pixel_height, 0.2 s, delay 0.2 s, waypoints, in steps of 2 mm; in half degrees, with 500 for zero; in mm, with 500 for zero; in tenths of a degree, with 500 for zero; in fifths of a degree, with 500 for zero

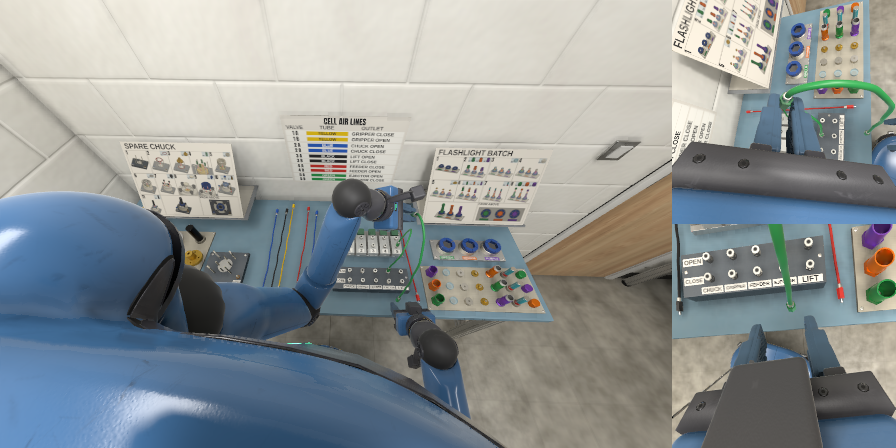R 203 709 184, -3 81 58, 100 0 5, 45. L 189 461 352, 72 63 31, -4 47 -88, 12. Base. Head 22 55. Camera 1733, 0 82 57, 100 0 0

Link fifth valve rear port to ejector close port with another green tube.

R398300489500500500500 L408214636500500500488 B500501500 E495500
